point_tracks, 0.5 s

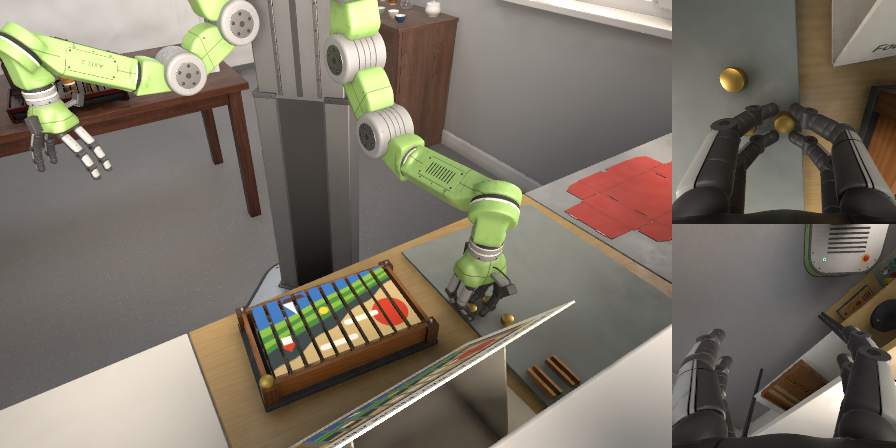R -581 -128 989, 3 79 61, 96 15 -24, 126, tips 18 -74 147, 18 74 147, -18 74 147, -18 -74 147. L 275 168 908, 3 79 61, -94 23 -24, 10, tips 19 13 147, 18 -14 147, -18 -13 147, -18 14 147. Base. Camera 721, -3 -79 -61
0: (49.4, 114.3, 0.915)
1: (45.9, 161.5, 1.006)
2: (100.0, 169.0, 0.971)
3: (0.018, -0.074, 0.147)
4: (0.018, 0.074, 0.147)
5: (-0.018, 0.074, 0.147)
6: (-0.018, -0.074, 0.147)
10: (480.5, 262.0, 0.834)
11: (464.0, 307.5, 0.904)
12: (477.0, 303.4, 0.912)
13: (0.019, 0.013, 0.147)
14: (0.018, -0.014, 0.147)
15: (-0.018, -0.013, 0.147)
16: (-0.018, 0.014, 0.147)
base: (0.000, 0.000, 0.000)

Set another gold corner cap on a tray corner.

0: (49.3, 114.4, 0.915)
1: (45.8, 161.6, 1.006)
2: (100.0, 169.1, 0.971)
10: (480.5, 262.1, 0.834)
11: (466.1, 306.8, 0.905)
12: (474.9, 304.1, 0.910)
13: (0.019, 0.003, 0.146)
14: (0.018, -0.004, 0.146)
15: (-0.018, -0.004, 0.146)
16: (-0.018, 0.003, 0.146)
